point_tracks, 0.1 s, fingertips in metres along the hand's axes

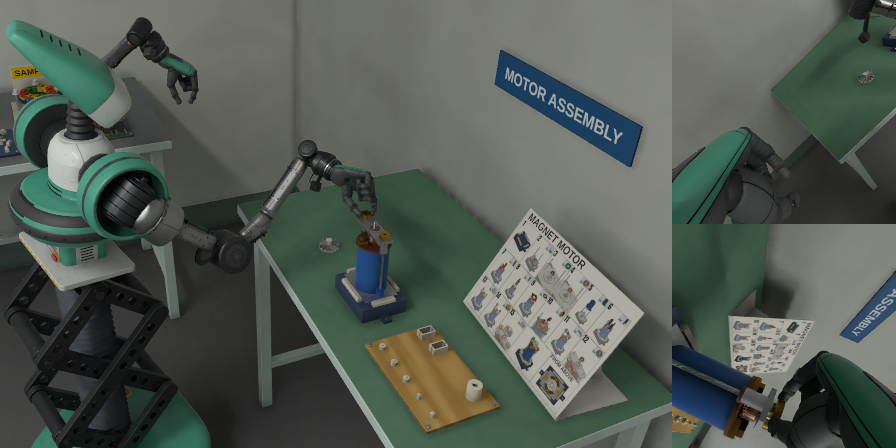R 72 -30 1771, 20 78 -59, 97 -9 21, 9, tips 15 30 124, 15 63 125, 7 45 63, -10 43 56, -22 42 50. L -430 -354 2042, -4 84 54, -97 10 -24, 8, tips 15 -31 124, 15 -63 126, 7 -44 74, -10 -40 66, -22 -39 59. Base. Camera 1161, 3 -84 -54
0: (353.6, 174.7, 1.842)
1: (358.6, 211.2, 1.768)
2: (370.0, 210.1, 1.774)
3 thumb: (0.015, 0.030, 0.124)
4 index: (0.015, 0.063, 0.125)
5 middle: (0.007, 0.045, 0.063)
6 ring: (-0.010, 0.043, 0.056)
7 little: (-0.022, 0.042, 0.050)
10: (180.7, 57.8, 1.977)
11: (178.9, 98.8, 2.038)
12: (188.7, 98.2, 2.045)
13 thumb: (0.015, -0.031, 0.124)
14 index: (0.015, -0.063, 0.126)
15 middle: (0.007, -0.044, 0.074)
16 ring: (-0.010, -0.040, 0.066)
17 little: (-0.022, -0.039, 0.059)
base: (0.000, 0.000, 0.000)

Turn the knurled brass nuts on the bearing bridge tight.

0: (354.3, 175.3, 1.840)
1: (359.0, 211.9, 1.766)
2: (370.5, 210.8, 1.772)
4 index: (0.015, 0.064, 0.125)
6 ring: (-0.010, 0.041, 0.056)
10: (180.8, 57.8, 1.976)
11: (179.1, 98.8, 2.038)
12: (188.8, 98.2, 2.044)
14 index: (0.015, -0.062, 0.125)
17 little: (-0.021, -0.039, 0.059)
